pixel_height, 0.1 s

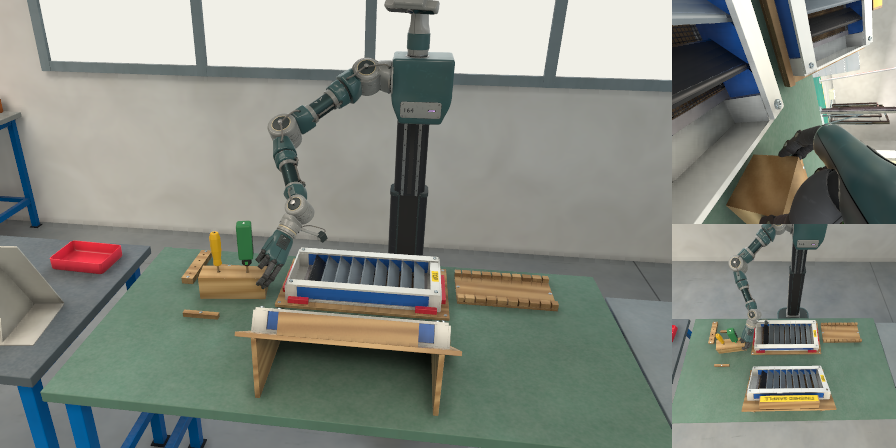R -206 870 1456, -58 82 1, -2 0 -100, 63, tips 14 8 124, 23 86 125, 6 87 125, -10 42 57, -20 38 54. Base. Camera 926, 0 43 90, 100 0 0

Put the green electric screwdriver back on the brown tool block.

R266275056500502499485t504544489i498475497m500477495r500500499l501500501 B500500500
